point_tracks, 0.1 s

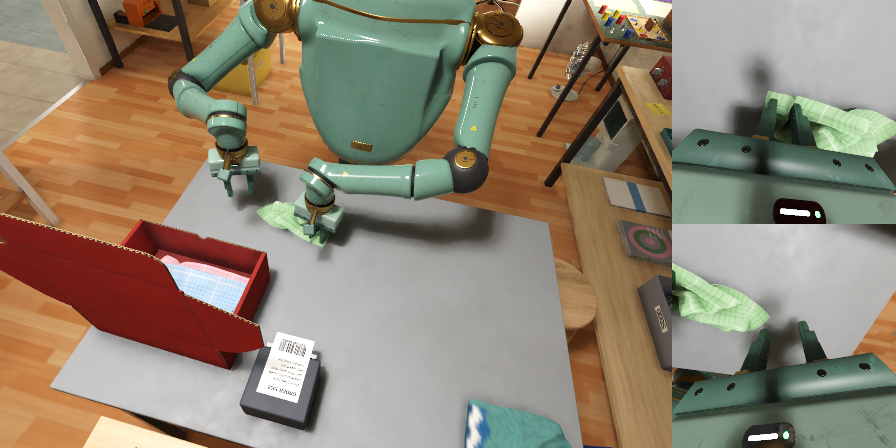R -240 -85 926, -7 62 78, -98 11 -18, 40. L -48 31 953, -7 62 78, -89 -39 22, 20. Base. Camera 784, 6 -62 -79
0: (232.6, 152.3, 0.832)
1: (251.7, 187.9, 0.931)
2: (227.1, 190.2, 0.920)
10: (318.3, 204.5, 0.859)
11: (309.8, 231.9, 0.957)
12: (323.3, 238.1, 0.949)
base: (0.000, 0.000, 0.000)

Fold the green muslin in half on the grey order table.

0: (232.6, 152.4, 0.832)
1: (251.7, 188.0, 0.931)
2: (227.1, 190.3, 0.920)
10: (318.4, 205.2, 0.862)
11: (310.8, 233.0, 0.959)
12: (323.0, 238.5, 0.951)
base: (0.000, 0.000, 0.001)
